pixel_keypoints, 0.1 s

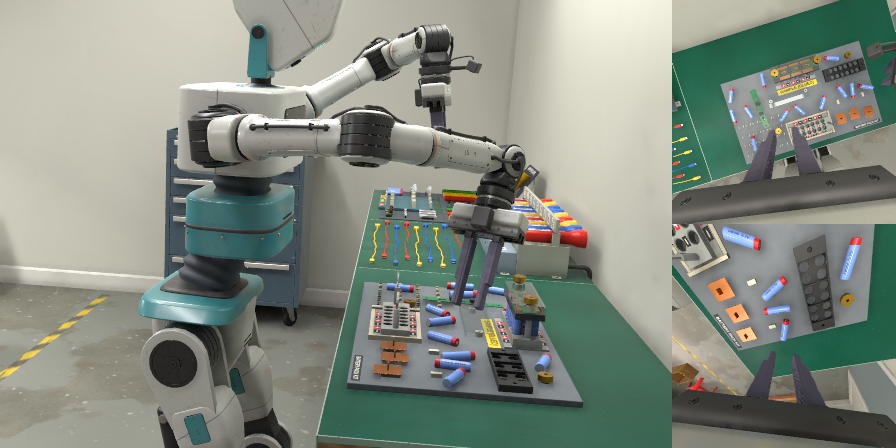R 230 132 1464, -28 94 -20, 85 15 -50, 30. L 225 -133 1809, 8 99 13, -23 15 -96, 29. Base. Camera 554, 5 -98 -19

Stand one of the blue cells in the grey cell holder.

R645549512616640506640647508 L608337524613420525616417521 B500500500
